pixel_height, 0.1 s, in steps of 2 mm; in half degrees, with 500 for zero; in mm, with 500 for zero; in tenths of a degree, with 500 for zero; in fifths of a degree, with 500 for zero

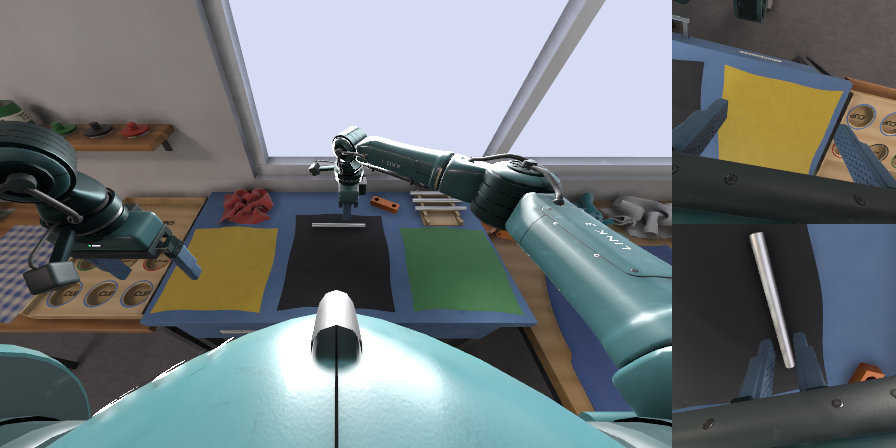R 30 457 445, 0 100 1, 1 -1 100, 21. L -296 331 186, 0 100 0, -100 0 0, 110. Base. Head 0 49. Camera 1320, 0 75 66, 100 0 0

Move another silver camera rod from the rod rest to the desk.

R359207437505500500500 L157270495 B500500500
